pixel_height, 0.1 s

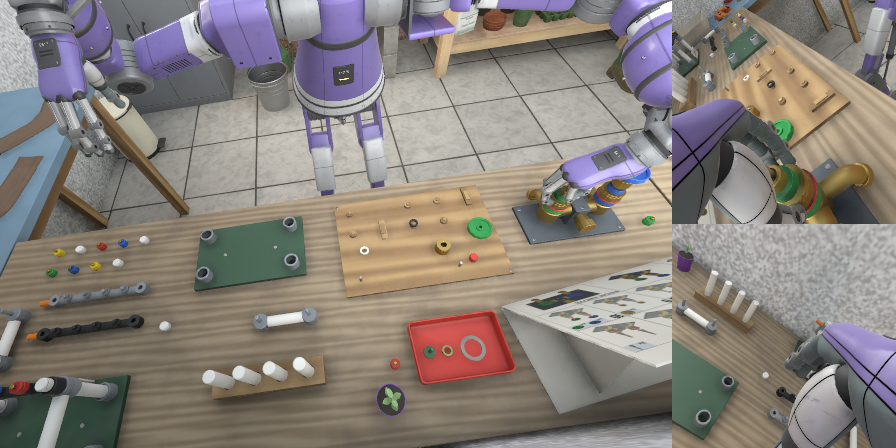R -425 347 442, 0 100 0, 14 0 -99, 96, tips 15 -12 123, 21 106 124, 4 106 125, -13 107 122. L 416 573 397, 1 100 -1, 100 -1 4, 35, tips 15 -23 123, 25 -72 125, 6 -74 125, -10 -43 55. Base. Camera 663, -8 85 52, 100 9 0

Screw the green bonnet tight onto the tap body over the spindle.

R111123317 L562195090501560500485t499487497i498509498m499510497r500500500 B500500500
